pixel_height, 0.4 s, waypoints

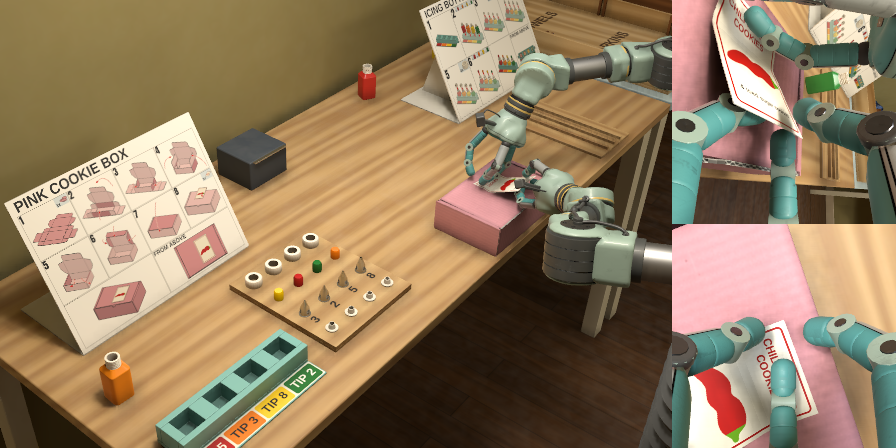R 324 1031 1596, -41 88 -24, -5 23 97, 27, tips 0 -23 147, 20 12 147, -17 9 145. L 416 1018 1552, -29 34 90, -22 -93 28, 17, tips 0 16 147, 16 -10 147, -13 -8 147. Base. Camera 1123, 1 59 81, 100 -1 0

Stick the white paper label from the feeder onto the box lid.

R481177085500500500515t500500500i500500500m482511506 L532183105500500500499t500500500i500502498m499499500 B500500500
